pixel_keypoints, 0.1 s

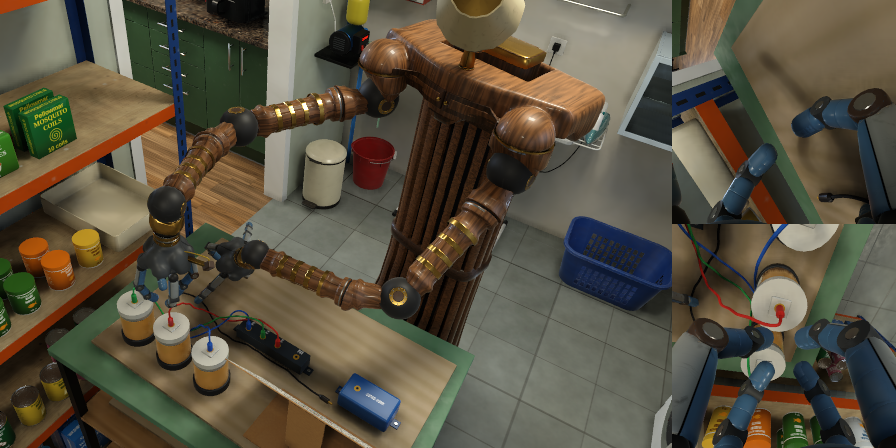R -427 173 1413, -19 77 61, -86 17 -48, 37, tips 0 -28 179, 28 0 179, 0 28 179, -28 0 179. L -363 122 1805, -50 13 86, 72 61 33, 28, tips 0 24 163, 146 0 157, 0 -24 163, -147 0 156. Base. Camera 1364, 11 -76 -65

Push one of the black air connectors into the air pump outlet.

R331549500343597501317606499t500500500i500500500m500500500r500500500 L410547508404559509390543507t500500500i500500499m500499500r501500501 B500500500
